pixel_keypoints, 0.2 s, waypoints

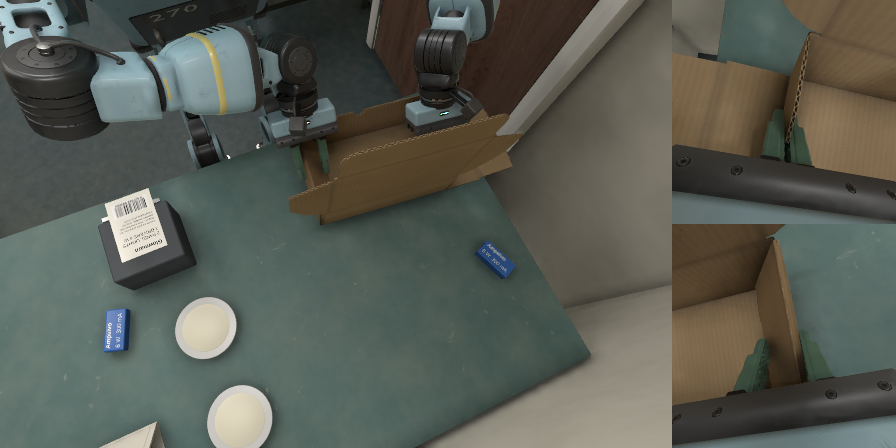R -42 -104 763, 16 75 65, -95 30 -12, 35. L 202 -132 813, 13 77 63, -95 27 -14, 3. Base. Camera 738, 5 -33 -94

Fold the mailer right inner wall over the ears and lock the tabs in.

R459339510482421511461429512 L598322523590408516603403517
